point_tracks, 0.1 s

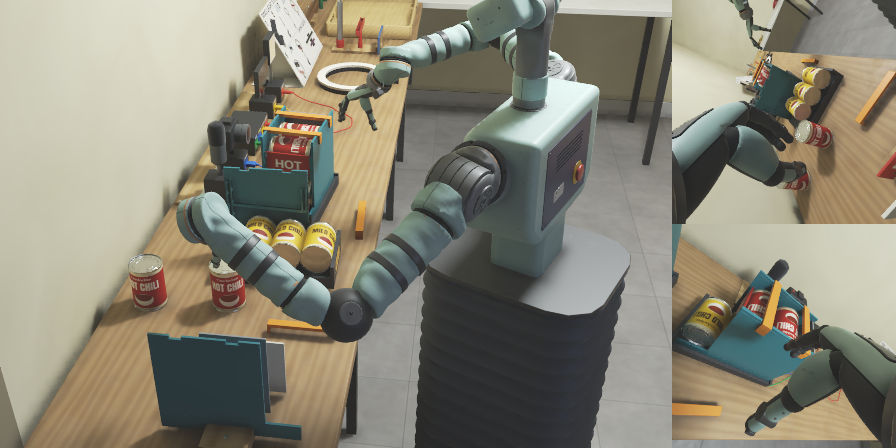R 55 -257 2114, 1 85 53, -83 -29 48, 81, tips 13 -10 103, 18 89 104, 3 90 105. L -218 60 1574, -21 71 67, -27 62 -74, 26, tips 13 -20 104, 17 -58 105, 3 -58 105. Base. Camera 1177, -1 -85 -53
0: (356.8, 76.9, 2.050)
1: (373.5, 126.2, 2.090)
2: (340.1, 116.9, 2.138)
3: (0.013, -0.010, 0.103)
4: (0.018, 0.089, 0.104)
5: (0.003, 0.090, 0.105)
10: (227.1, 208.7, 1.494)
11: (215.0, 262.9, 1.557)
12: (224.0, 247.2, 1.591)
13: (0.013, -0.020, 0.104)
14: (0.017, -0.058, 0.105)
15: (0.003, -0.058, 0.105)
base: (0.000, 0.000, 0.000)

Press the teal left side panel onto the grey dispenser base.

0: (356.7, 77.0, 2.051)
1: (373.3, 126.2, 2.090)
2: (339.9, 117.0, 2.138)
10: (226.9, 208.7, 1.494)
11: (214.7, 262.9, 1.558)
12: (223.8, 247.3, 1.592)
base: (-0.023, 0.047, 0.043)
